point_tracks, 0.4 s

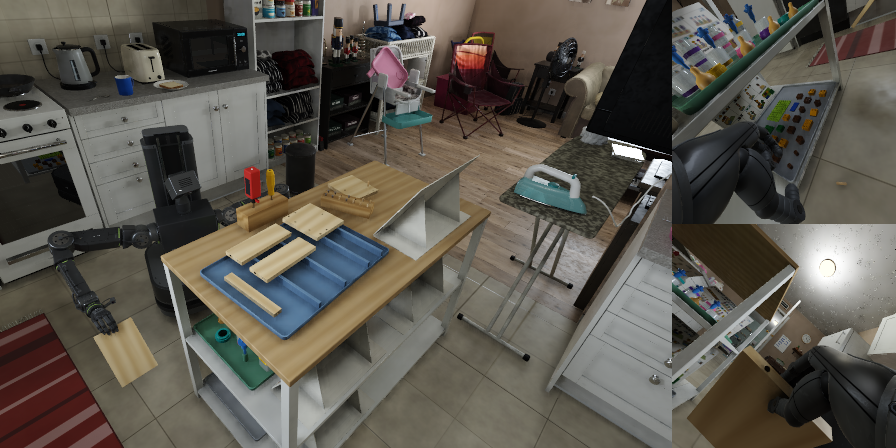R -860 413 1491, 58 81 -9, 49 -43 -76, 9, tips 14 26 104, 18 47 106, 6 47 104, -10 46 102, -22 46 91. L -304 243 1938, -25 79 56, -22 -61 76, 24, tips 13 -13 91, 14 -63 92, 5 -37 63, -8 -34 56, -18 -32 50. Base. Camera 1646, 7 -82 -57
0: (97.6, 303.7, 1.501)
1: (113.6, 330.2, 1.501)
2: (113.9, 328.5, 1.480)
3: (0.014, 0.026, 0.104)
4: (0.018, 0.047, 0.106)
5: (0.006, 0.047, 0.104)
6: (-0.010, 0.046, 0.102)
7: (-0.022, 0.046, 0.091)
10: (278.9, 253.4, 1.871)
11: (274.4, 268.1, 1.954)
12: (275.2, 274.2, 1.921)
13: (0.013, -0.013, 0.091)
14: (0.014, -0.063, 0.092)
15: (0.005, -0.037, 0.063)
16: (-0.008, -0.034, 0.056)
17: (-0.018, -0.032, 0.050)
base: (0.000, 0.000, 0.000)

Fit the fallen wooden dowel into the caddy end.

0: (97.6, 303.7, 1.502)
1: (113.6, 329.8, 1.498)
2: (113.8, 328.7, 1.483)
3: (0.018, 0.068, 0.079)
4: (0.016, 0.020, 0.089)
5: (0.004, 0.035, 0.097)
6: (-0.010, 0.042, 0.100)
7: (-0.021, 0.045, 0.091)
10: (278.1, 274.7, 1.918)
11: (271.8, 287.7, 1.998)
12: (271.0, 292.0, 1.975)
13: (0.014, -0.021, 0.089)
14: (0.015, -0.051, 0.089)
15: (0.005, -0.037, 0.062)
16: (-0.008, -0.034, 0.055)
17: (-0.017, -0.033, 0.049)
